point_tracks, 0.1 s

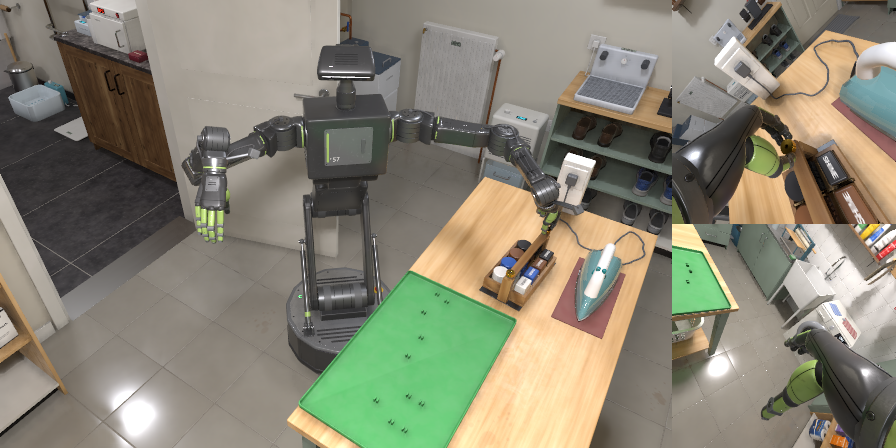R -301 0 1412, -1 77 64, -4 64 -77, 96, tips 15 -12 123, 21 106 124, 4 106 125, -13 107 122, -28 104 102. L 689 15 1742, -2 78 63, -65 47 -60, 18, tips 16 -30 124, 24 -64 125, 6 -62 124, -10 -43 56, -22 -42 51. Base. Camera 1256, 0 -77 -64
0: (215.3, 186.3, 1.336)
1: (226.0, 209.5, 1.457)
2: (216.9, 237.5, 1.368)
3: (0.015, -0.012, 0.123)
4: (0.021, 0.106, 0.124)
5: (0.004, 0.106, 0.125)
6: (-0.013, 0.107, 0.122)
7: (-0.028, 0.104, 0.102)
10: (556.1, 197.9, 1.666)
11: (543.2, 230.2, 1.730)
12: (548.1, 224.7, 1.753)
13: (0.016, -0.030, 0.124)
14: (0.024, -0.064, 0.125)
15: (0.006, -0.062, 0.124)
16: (-0.010, -0.043, 0.056)
17: (-0.022, -0.042, 0.051)
base: (0.000, 0.000, 0.000)

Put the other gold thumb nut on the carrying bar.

0: (215.3, 186.2, 1.336)
1: (226.0, 209.5, 1.457)
2: (216.9, 237.4, 1.368)
10: (556.1, 197.6, 1.667)
11: (543.7, 228.7, 1.737)
12: (547.6, 225.9, 1.748)
13: (0.016, -0.044, 0.120)
14: (0.022, -0.055, 0.123)
15: (0.006, -0.058, 0.123)
16: (-0.010, -0.042, 0.056)
17: (-0.021, -0.042, 0.051)
